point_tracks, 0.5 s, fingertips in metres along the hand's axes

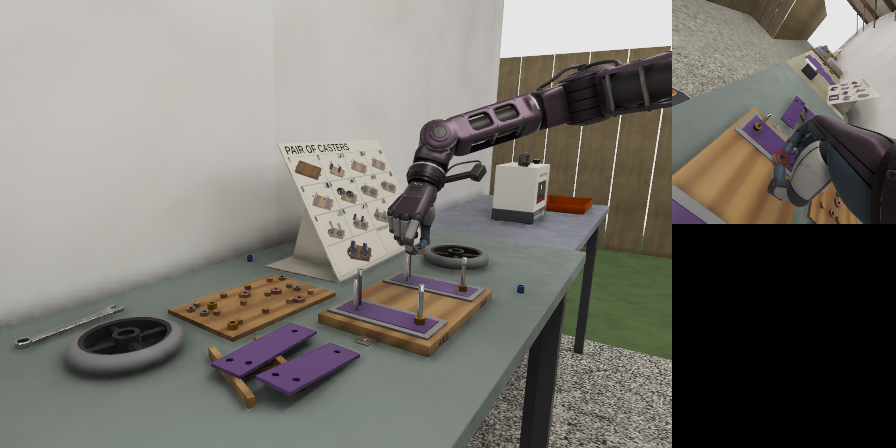R 131 49 758, -1 98 21, -56 17 -81, 8, tips 15 24 90, 15 53 91, 6 38 54, -8 35 48, -18 35 44. Base. Camera 307, 1 -98 -21
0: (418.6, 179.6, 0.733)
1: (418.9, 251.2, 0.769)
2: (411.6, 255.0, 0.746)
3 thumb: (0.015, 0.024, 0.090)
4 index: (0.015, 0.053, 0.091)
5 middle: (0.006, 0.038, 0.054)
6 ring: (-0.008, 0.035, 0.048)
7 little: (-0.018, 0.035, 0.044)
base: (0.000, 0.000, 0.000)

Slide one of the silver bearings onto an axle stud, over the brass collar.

0: (444.0, 177.6, 0.758)
1: (442.3, 247.5, 0.791)
2: (437.7, 250.0, 0.775)
3 thumb: (0.014, 0.027, 0.089)
4 index: (0.016, 0.048, 0.090)
7 little: (-0.018, 0.034, 0.044)
